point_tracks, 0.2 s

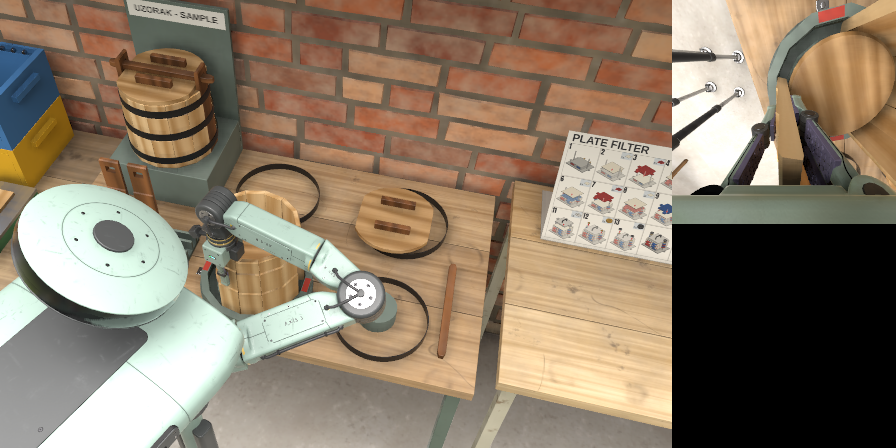R -258 123 1568, -3 65 76, 45 -68 59, 14. Base. Camera 1423, 3 -66 -75
0: (222.0, 243.3, 1.476)
1: (223.3, 279.7, 1.558)
2: (231.2, 269.3, 1.578)
base: (0.000, 0.000, 0.000)

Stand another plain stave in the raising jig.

0: (222.7, 245.7, 1.482)
1: (221.9, 284.0, 1.559)
2: (233.1, 269.1, 1.588)
